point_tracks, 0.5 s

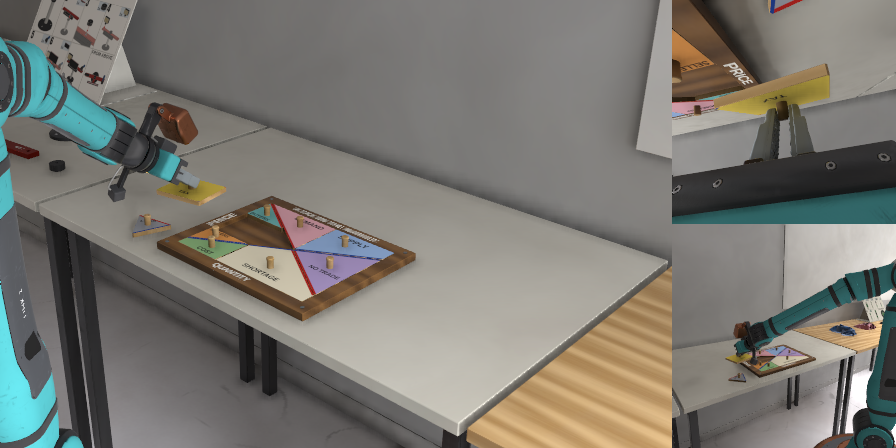R -282 -85 1766, 50 30 81, -76 -30 58, 13. Base. Camera 776, 1 -90 -43
0: (145.9, 156.4, 1.669)
1: (193.5, 181.1, 1.757)
2: (182.2, 176.5, 1.776)
base: (0.000, 0.000, 0.000)

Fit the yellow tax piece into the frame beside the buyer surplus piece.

0: (193.1, 176.5, 1.647)
1: (242.7, 202.3, 1.724)
2: (237.0, 198.8, 1.739)
